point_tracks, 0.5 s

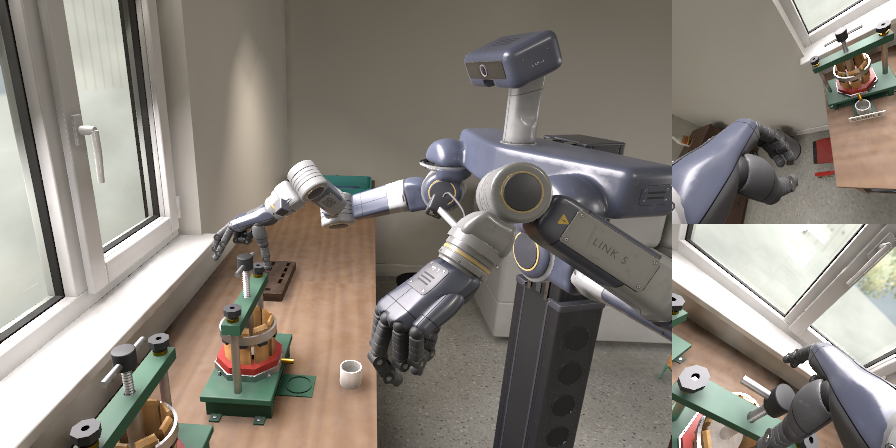R -213 80 1032, -19 93 32, -98 -21 4, 96, tips 15 -12 123, 23 104 125, 6 106 126, -10 41 66, -21 39 59. L 82 171 545, -1 95 31, 93 -11 36, 16, tips 15 -31 125, 24 -63 125, 6 -63 125, -10 -41 66, -21 -39 60. Base. Camera 735, 1 -95 -31
0: (247.8, 208.5, 0.994)
1: (265.7, 264.0, 1.030)
2: (216.0, 252.9, 1.034)
3: (0.015, -0.012, 0.123)
4: (0.023, 0.104, 0.125)
5: (0.006, 0.106, 0.126)
6: (-0.010, 0.041, 0.066)
7: (-0.021, 0.039, 0.059)
10: (410.4, 274.1, 0.508)
11: (417.2, 363.0, 0.552)
12: (390.6, 369.6, 0.539)
13: (0.015, -0.031, 0.125)
14: (0.024, -0.063, 0.125)
15: (0.006, -0.063, 0.125)
16: (-0.010, -0.041, 0.066)
17: (-0.021, -0.039, 0.060)
base: (0.000, 0.000, 0.000)

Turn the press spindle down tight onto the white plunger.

0: (234.3, 211.9, 0.964)
1: (243.9, 269.9, 1.004)
2: (194.4, 250.8, 1.002)
4: (0.023, 0.106, 0.125)
5: (0.006, 0.107, 0.126)
7: (-0.021, 0.039, 0.060)
10: (410.4, 274.0, 0.508)
11: (417.3, 362.8, 0.552)
12: (390.5, 369.4, 0.539)
13: (0.015, -0.032, 0.125)
17: (-0.021, -0.039, 0.059)
